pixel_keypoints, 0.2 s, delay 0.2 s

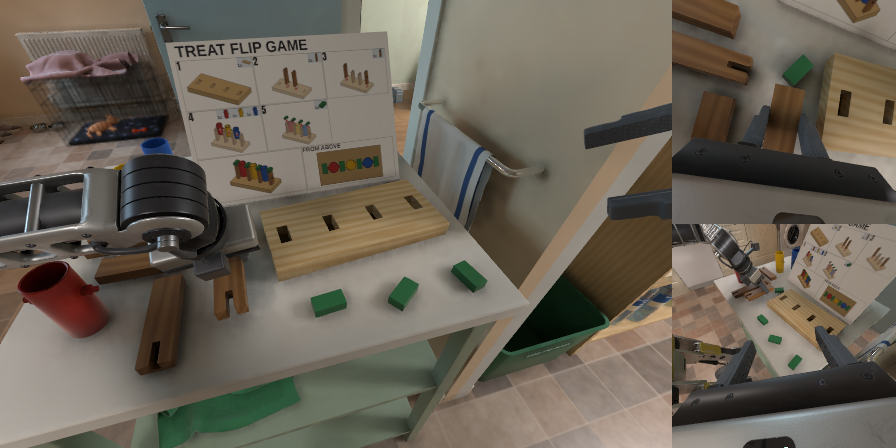R 249 -51 269, -81 15 57, 26 -78 57, 83. L -162 50 443, -10 34 94, 95 -25 19, 39. Base. Camera 378, 0 -75 -67

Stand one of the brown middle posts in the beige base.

R826374756666433725671401687 L370422523418476509391506508 B500500500
